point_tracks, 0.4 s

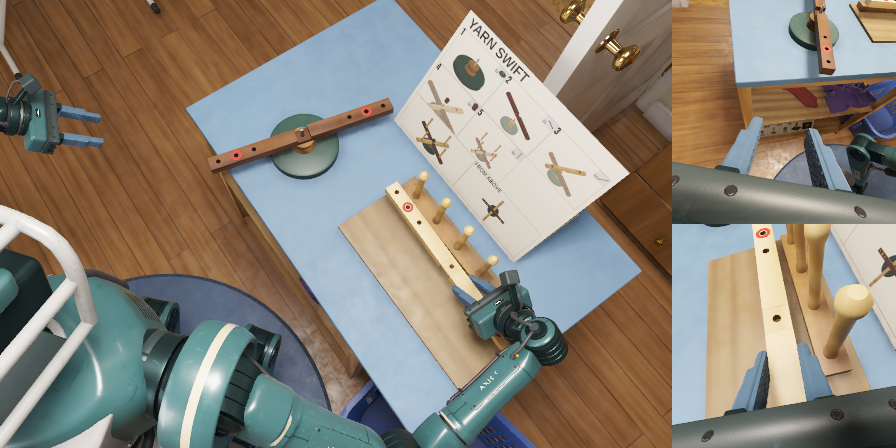R 255 123 1025, -39 -32 86, 84 -51 19, 29. L -479 -187 1039, 72 5 69, 25 92 -32, 45. Base. Camera 1074, 0 -34 -94
0: (506.2, 314.6, 0.921)
1: (455.2, 292.3, 1.021)
2: (475.2, 278.9, 1.030)
10: (25.2, 117.7, 0.956)
11: (95.2, 143.2, 1.029)
12: (91.9, 114.9, 1.049)
base: (0.000, 0.000, 0.000)

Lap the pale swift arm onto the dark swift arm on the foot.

0: (511.6, 311.9, 0.894)
1: (464.7, 285.0, 0.996)
2: (473.0, 279.4, 1.000)
10: (25.4, 117.7, 0.956)
11: (95.3, 143.2, 1.029)
12: (92.0, 114.9, 1.050)
